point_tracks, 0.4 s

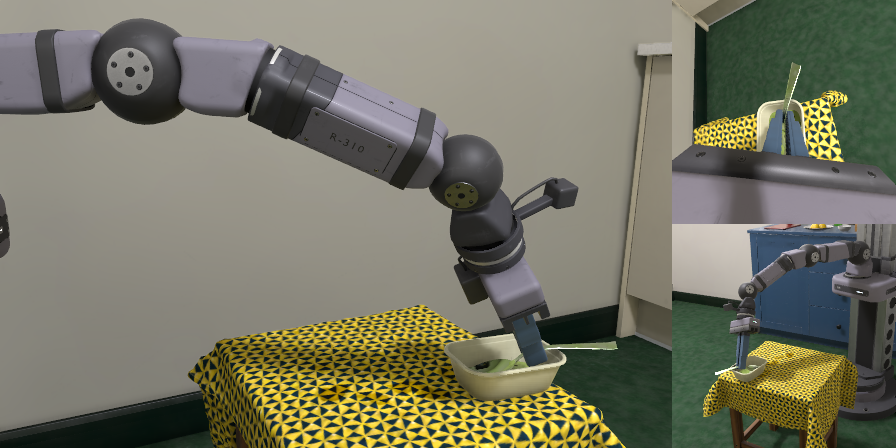R 232 149 725, 41 72 56, 12 57 -81, 7. Camera 805, 0 -97 -23
0: (504.9, 280.9, 0.658)
1: (526.5, 340.1, 0.736)
2: (535.2, 357.0, 0.714)

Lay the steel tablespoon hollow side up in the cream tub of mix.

0: (504.7, 284.2, 0.659)
1: (526.3, 343.0, 0.737)
2: (534.9, 359.9, 0.715)
